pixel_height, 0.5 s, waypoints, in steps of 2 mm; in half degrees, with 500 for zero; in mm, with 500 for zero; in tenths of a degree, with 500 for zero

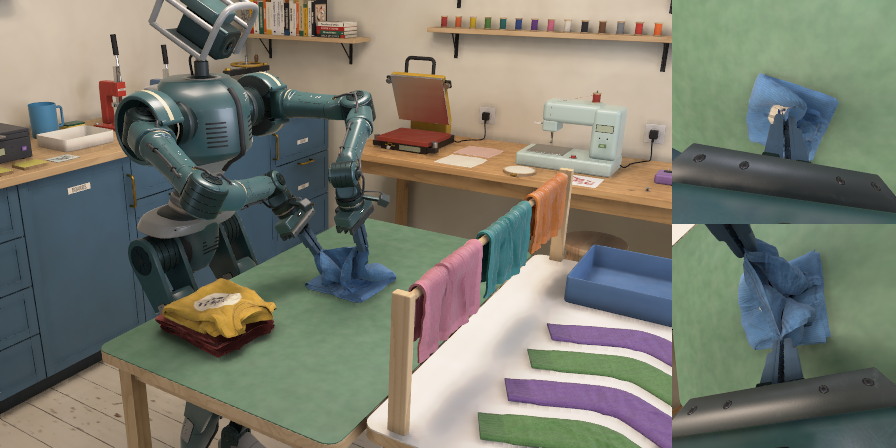R -51 659 1680, 54 84 4, -44 33 -83, 4. L 69 629 1627, 23 95 22, -49 31 -81, 5. Base. Camera 1534, 0 33 94, 100 0 0

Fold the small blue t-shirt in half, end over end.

R318254432508498498502 L365257440505501491495 B500500500
